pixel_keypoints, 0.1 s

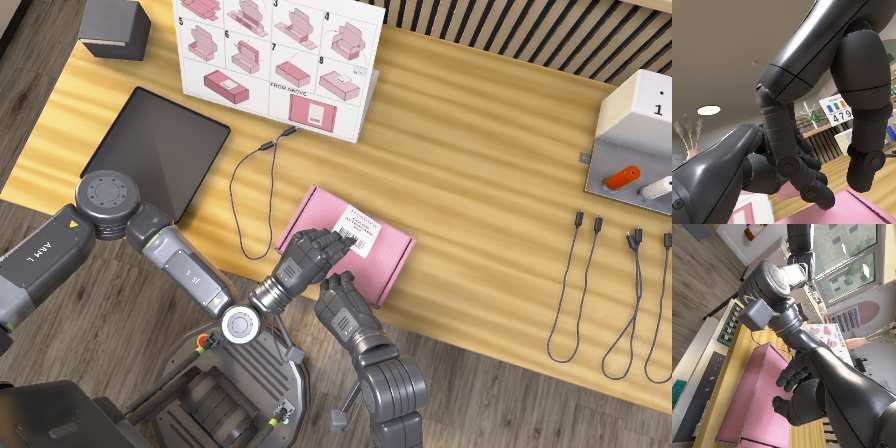R 15 133 788, 16 -14 98, -78 -62 4, 13, tips 15 33 124, 21 61 125, 4 61 125, -13 61 122, -28 64 109. L 21 35 802, 71 -37 60, -25 66 71, 0, tips 16 -42 124, 17 -53 125, 7 -45 63, -10 -43 56, -22 -42 51. Base. Camera 1823, -1 -23 -97

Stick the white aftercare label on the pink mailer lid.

R501652501519625501504606501t500500500i500499500r500501500l500500500 L463575500512536500515526500t502491497i501510496m500501500r500501500l501501501
